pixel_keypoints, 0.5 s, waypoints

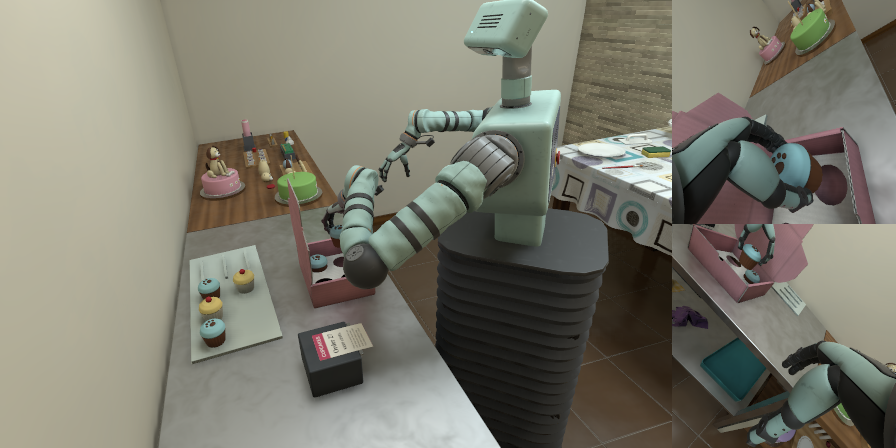R 210 -166 1467, 9 88 46, -96 21 -21, 76, tips 12 -5 105, 18 83 105, 4 83 105. L 12 22 1203, 9 88 47, 79 23 -58, 51, tips 13 -7 104, 17 -71 106, 4 -71 105. Base. Camera 713, -9 -88 -47

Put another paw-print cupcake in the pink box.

R558378500570424499547432501t500500500i500500500m500500500 L500464510511524513496517507t500497500i500501500m500501500 B500500500
